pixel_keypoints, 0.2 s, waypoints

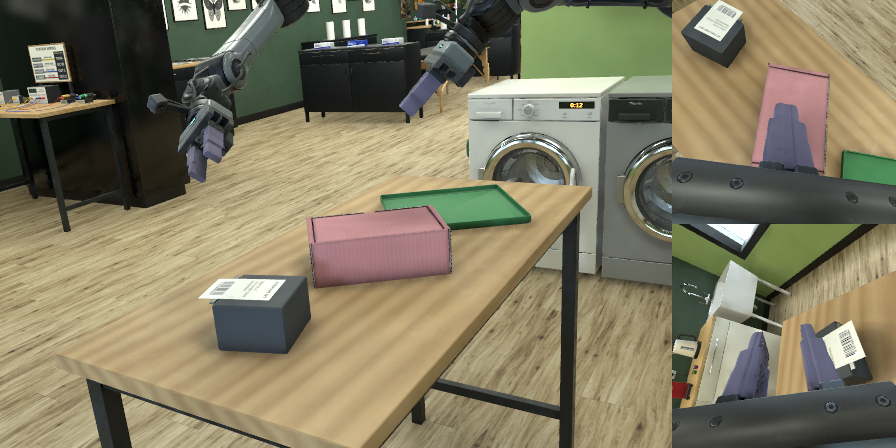R -206 -95 1035, 14 61 -78, -63 66 41, 33. L 126 -201 1128, -64 75 18, -7 -29 95, 0. Base. Camera 460, -9 -95 -30

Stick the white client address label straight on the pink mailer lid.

R372374507 L620264507572344509574347505 B500500500
